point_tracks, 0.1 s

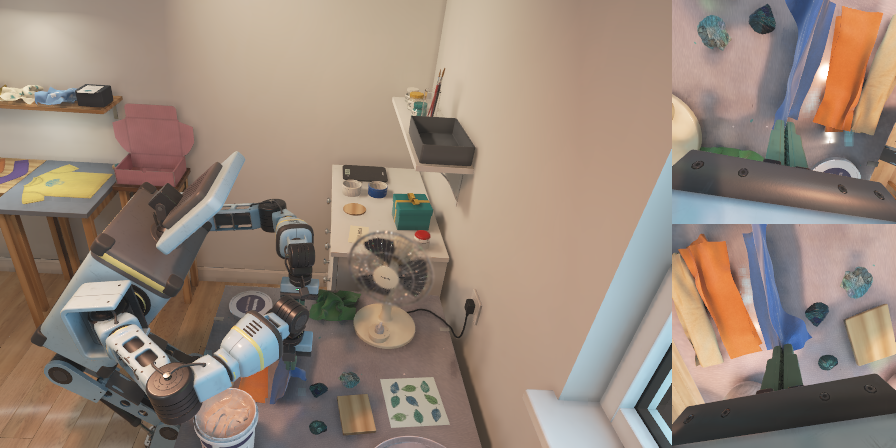R -123 380 1292, -6 77 63, 100 7 0, 2. L -114 279 1460, -6 92 40, -100 -7 0, 3. Base. Camera 1129, 6 -85 -52
0: (289.5, 335.9, 1.217)
1: (285.5, 363.3, 1.292)
2: (293.8, 363.9, 1.292)
10: (299.2, 280.4, 1.413)
11: (294.1, 314.3, 1.460)
12: (301.5, 314.8, 1.460)
base: (0.000, 0.000, 0.000)

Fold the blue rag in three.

0: (290.7, 337.2, 1.218)
1: (286.4, 364.5, 1.294)
2: (295.1, 365.1, 1.294)
10: (300.8, 281.5, 1.415)
11: (295.5, 315.3, 1.463)
12: (303.4, 315.8, 1.463)
